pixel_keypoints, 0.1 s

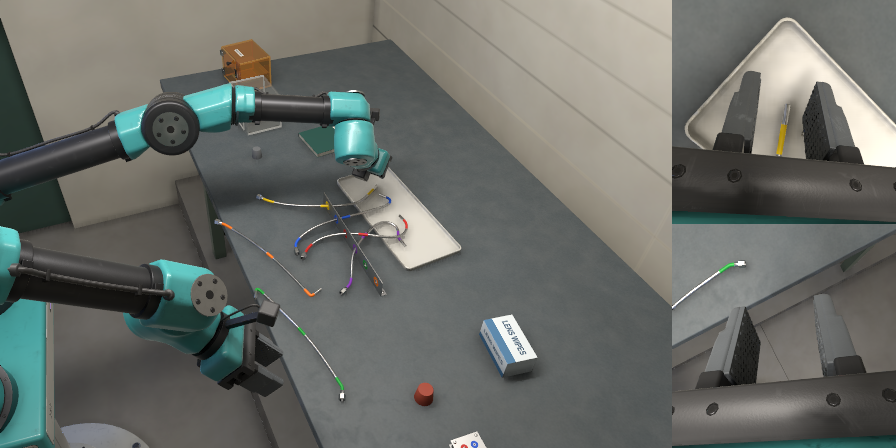R -98 212 885, 67 56 49, 8 60 -79, 44. L 92 -136 1452, 28 16 95, 88 34 -32, 35. Camera 953, 4 -73 -69

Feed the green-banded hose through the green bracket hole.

R368658500432692498432740502 L518380469545413469516399474
